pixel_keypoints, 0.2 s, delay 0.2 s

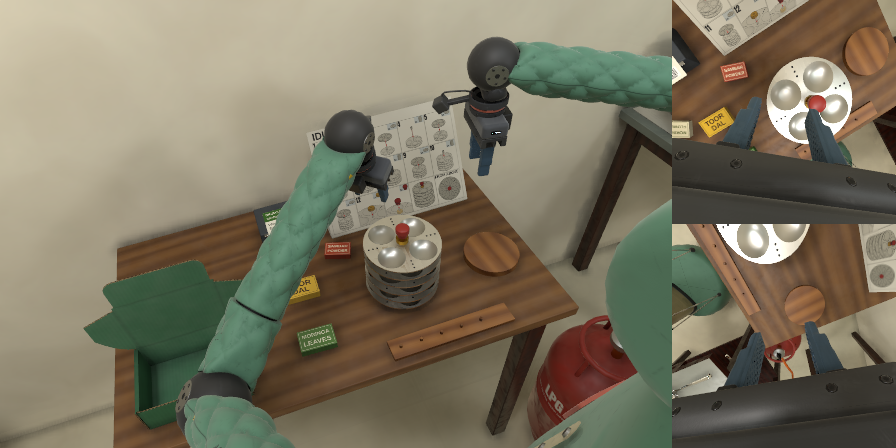R 288 -127 971, 9 70 71, -10 -70 71, 46. L 75 -68 1026, 25 42 87, 89 27 -38, 50. Base. Camera 991, -9 -70 -71

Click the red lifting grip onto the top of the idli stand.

done
